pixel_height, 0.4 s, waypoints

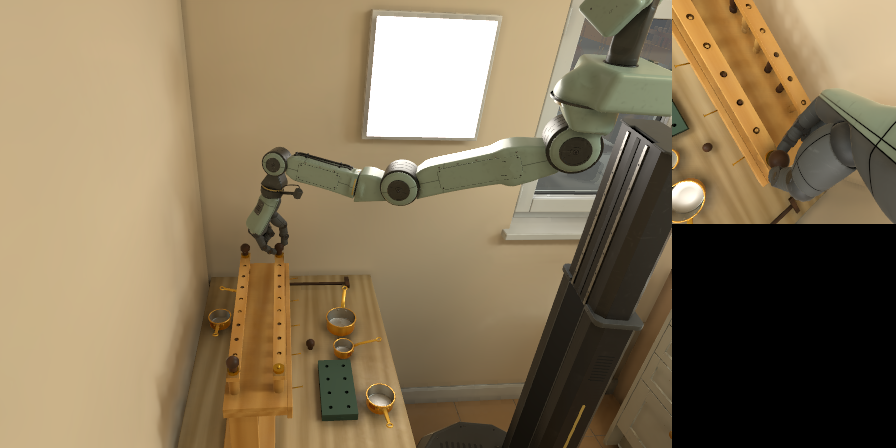R -131 798 1218, 37 90 23, -77 44 -46, 10, tips 19 36 148, 22 76 150, 8 54 76, -13 52 67. Base. Camera 1147, 3 51 86, 100 -5 0

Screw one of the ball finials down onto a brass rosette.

R277244349499570501490t506532488i505466485m500500500r500500500 B500500500
